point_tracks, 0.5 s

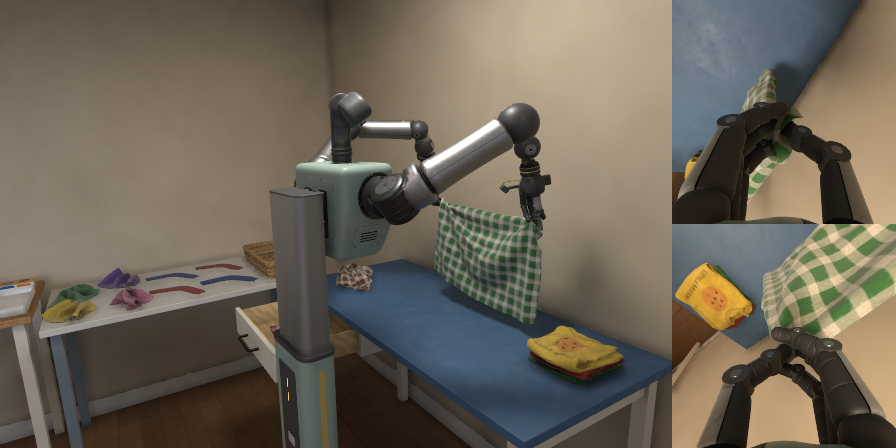R 650 -23 1435, 25 92 31, 5 -34 94, 0, tips 0 0 141, 23 -4 142, 0 15 149, -23 -5 142. L 410 -95 1827, 25 92 32, 56 -40 72, 0, tips 0 5 141, 23 -5 144, 0 -13 147, -23 -4 143. Base. Camera 1559, -5 -98 -21
0: (530.3, 181.1, 1.397)
1: (535.6, 217.0, 1.426)
2: (533.3, 215.0, 1.444)
3: (0.000, 0.000, 0.141)
4: (0.023, -0.004, 0.142)
5: (0.000, 0.015, 0.149)
6: (-0.023, -0.005, 0.142)
10: (428.5, 172.5, 1.789)
11: (434.8, 199.2, 1.835)
12: (432.8, 200.9, 1.820)
13: (0.000, 0.005, 0.141)
14: (0.023, -0.005, 0.144)
15: (0.000, -0.013, 0.147)
16: (-0.023, -0.004, 0.143)
base: (0.000, 0.000, 0.000)

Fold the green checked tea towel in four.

0: (530.3, 181.1, 1.397)
1: (535.6, 216.9, 1.425)
2: (533.3, 215.0, 1.444)
3: (0.000, 0.015, 0.132)
4: (0.023, -0.005, 0.141)
5: (0.000, -0.007, 0.140)
6: (-0.023, -0.006, 0.142)
10: (428.4, 172.7, 1.790)
11: (434.7, 199.3, 1.836)
12: (432.8, 201.1, 1.821)
13: (0.000, -0.010, 0.133)
14: (0.023, 0.001, 0.141)
15: (0.000, 0.003, 0.141)
16: (-0.023, 0.001, 0.141)
